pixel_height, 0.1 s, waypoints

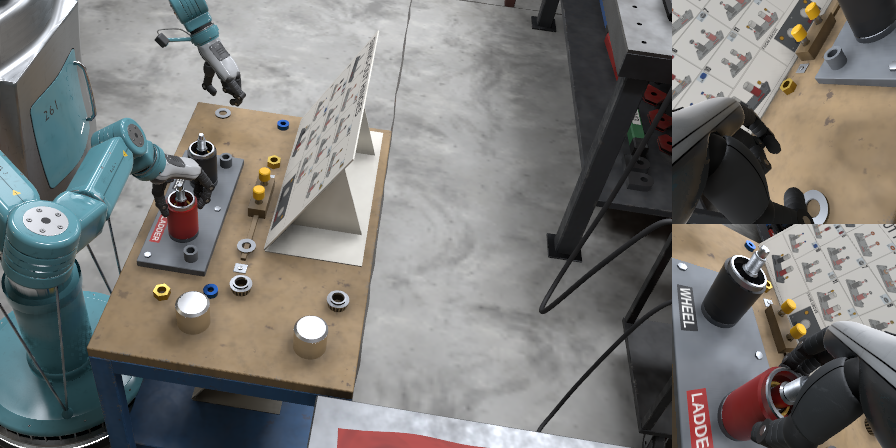R -209 1032 1062, 1 100 -2, 83 1 56, 49, tips 15 14 124, 21 79 125, 3 78 126. L -170 1069 1441, 1 100 0, -81 1 59, 26, tips 16 -18 107, 16 -75 107, 6 -44 73. Base. Camera 1123, 6 71 71, 100 -8 0

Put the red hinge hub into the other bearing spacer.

R180203092500500500485t504536490i499475494m501485495 L224099042500495500502t500502500i500498500m500500500 B500500500
